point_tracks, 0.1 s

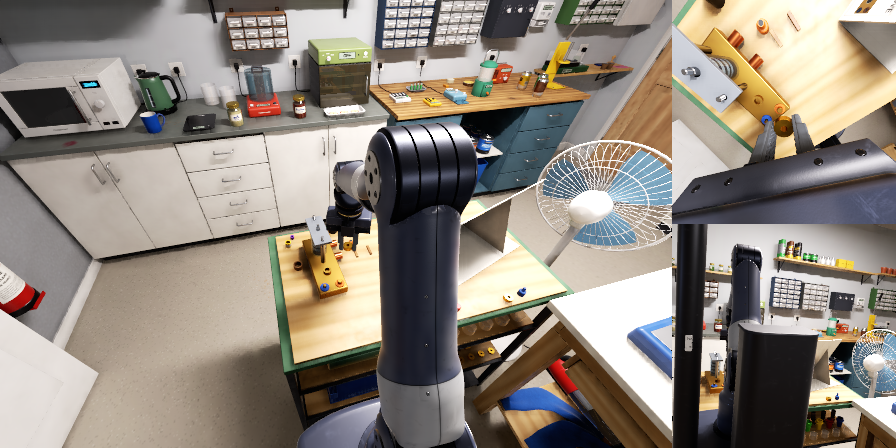R 33 60 776, 0 74 68, 99 8 -9, 25. Base. Camera 759, 0 -73 -68
0: (348.3, 211.4, 0.695)
1: (338.9, 243.9, 0.778)
2: (355.0, 245.3, 0.774)
base: (0.000, 0.000, 0.000)

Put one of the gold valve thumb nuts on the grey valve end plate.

0: (332.9, 201.2, 0.715)
1: (329.6, 234.6, 0.796)
2: (336.7, 234.7, 0.796)
